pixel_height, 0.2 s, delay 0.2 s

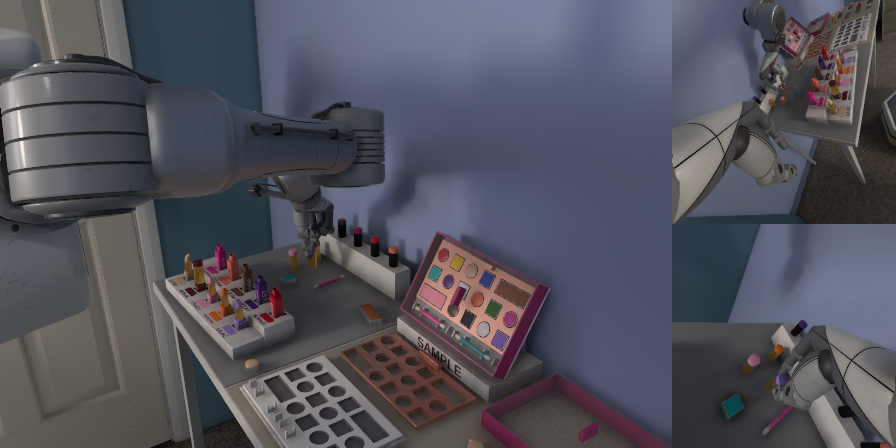R -66 548 1156, 0 100 0, 32 0 95, 5, tips 16 34 134, 18 64 135, 7 47 78, -11 44 69. L -410 453 1265, 0 100 0, -98 0 20, 14, tips 15 -29 135, 17 -73 135, 7 -47 80, -11 -43 71. Camera 614, -1 39 92, 100 3 0

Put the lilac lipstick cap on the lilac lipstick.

R296217156499488500495t501516495i502485494m500500495r500501495 L158191161500500500500t500500500i499500499m500500500r500500500
